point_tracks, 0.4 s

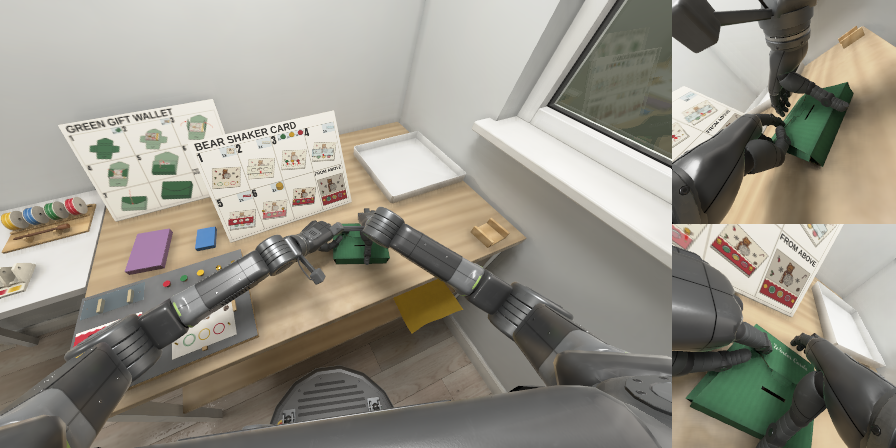R 85 50 747, 0 63 78, -2 -78 63, 96, tips 16 -33 110, 21 125 111, 4 125 112, -12 126 109, -29 121 88. L -15 65 731, 23 36 90, -59 79 -16, 0, tips 33 -78 94, 29 -110 122, 5 -40 64, -10 -37 58, -22 -37 54. Base. Head -7 50. Camera 1429, 0 -63 -78
0: (367.0, 213.3, 0.654)
1: (364.8, 255.6, 0.710)
2: (361.3, 224.5, 0.783)
3: (0.016, -0.033, 0.110)
4: (0.021, 0.125, 0.111)
5: (0.004, 0.125, 0.112)
6: (-0.012, 0.126, 0.109)
7: (-0.029, 0.121, 0.088)
10: (318.2, 231.5, 0.623)
11: (328.1, 247.4, 0.729)
12: (332.1, 242.0, 0.733)
13: (0.033, -0.078, 0.094)
14: (0.029, -0.110, 0.122)
15: (0.005, -0.040, 0.064)
16: (-0.010, -0.037, 0.058)
17: (-0.022, -0.037, 0.054)
base: (0.000, 0.000, 0.000)
head: (-0.115, 0.879)

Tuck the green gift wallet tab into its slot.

0: (366.5, 213.2, 0.664)
1: (364.7, 256.3, 0.714)
2: (360.9, 226.5, 0.792)
3: (0.015, -0.033, 0.110)
4: (0.021, 0.124, 0.112)
10: (318.3, 231.5, 0.623)
11: (328.1, 247.5, 0.730)
12: (332.1, 242.2, 0.733)
14: (0.029, -0.107, 0.123)
16: (-0.010, -0.038, 0.058)
